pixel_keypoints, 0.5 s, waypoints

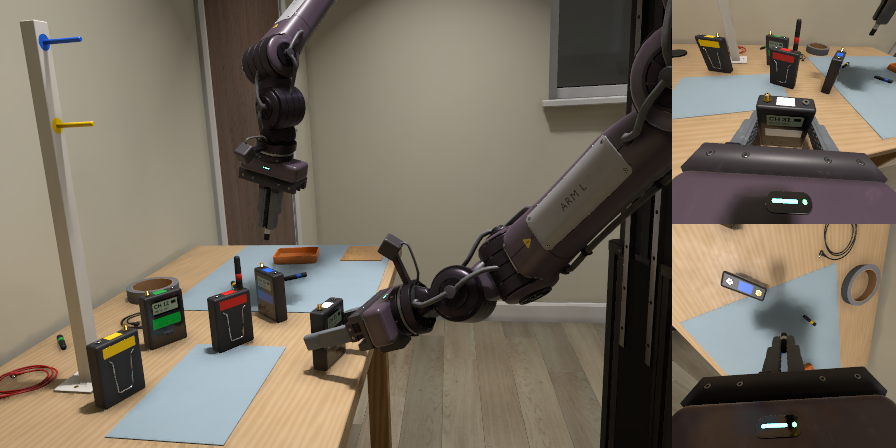R -122 -5 1025, -14 91 39, -90 -28 33, 8. L -13 150 799, -82 30 49, 44 -22 87, 64. Base. Camera 1145, -6 -97 -22

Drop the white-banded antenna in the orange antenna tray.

R441414602433498603429491607 L564630500508637516469684482 B500500500
